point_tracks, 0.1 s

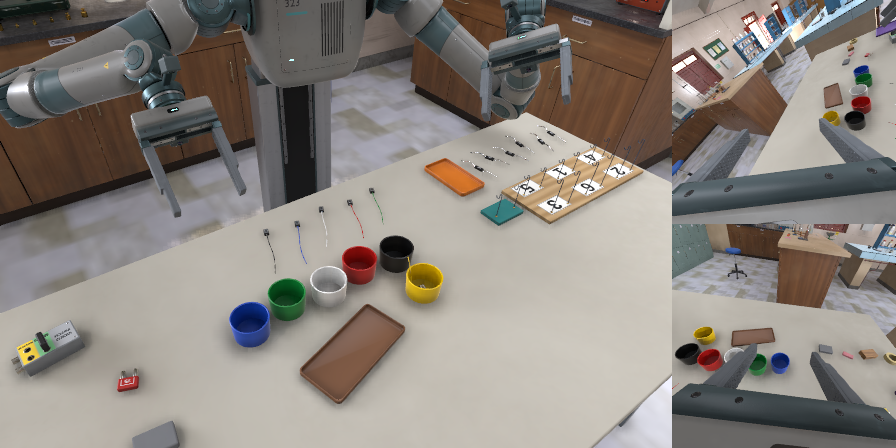R -206 -44 763, 44 88 -17, -85 34 -39, 98. L 347 -221 868, -19 87 -45, -84 10 54, 128. Camera 699, 0 -76 -65
0: (179.6, 132.9, 0.783)
1: (241.6, 184.7, 0.786)
2: (171.7, 208.2, 0.739)
10: (523.7, 56.7, 0.922)
11: (482.9, 112.1, 0.908)
12: (567.6, 93.4, 0.829)

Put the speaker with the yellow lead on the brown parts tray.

0: (218.4, 138.4, 0.789)
1: (275.9, 192.4, 0.795)
2: (214.5, 214.1, 0.757)
10: (524.2, 57.0, 0.923)
11: (483.4, 112.3, 0.908)
12: (568.1, 93.6, 0.829)
